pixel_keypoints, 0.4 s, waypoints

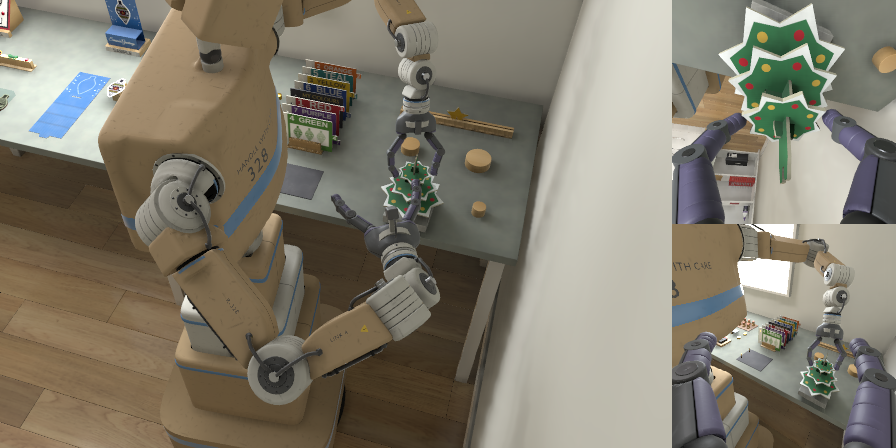R 74 -55 1216, -19 -71 68, 98 -19 8, 126, tips 0 -74 146, 0 74 147. L 186 -126 1594, 3 89 45, 100 -5 3, 74, tips 0 46 146, 0 -45 147. Base. Camera 1293, 0 -64 -77

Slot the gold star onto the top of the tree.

R556526500 L580325498602395500560402496t500501499i500499500 B500500500
